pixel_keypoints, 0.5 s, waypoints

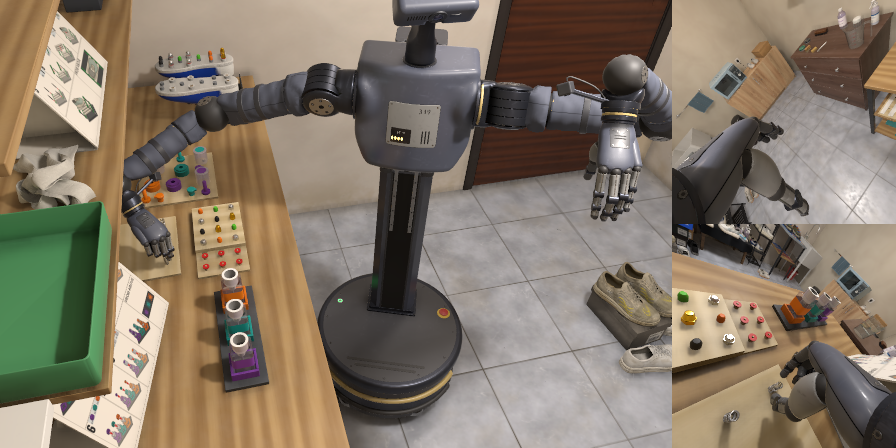R -465 79 1587, 4 76 65, 77 39 -51, 15, tips 15 25 124, 15 68 125, 6 43 74, -10 40 66, -21 39 59. L 492 -58 1123, -1 74 68, 15 -67 73, 96, tips 15 12 123, 21 -106 124, 4 -106 125, -13 -107 122, -28 -104 102. Base. Camera 1184, 1 -74 -68

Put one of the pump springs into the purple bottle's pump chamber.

R318494502325541501331547503t500503500i500498500m500500501r500500501l500500501 L775376500 B500500500
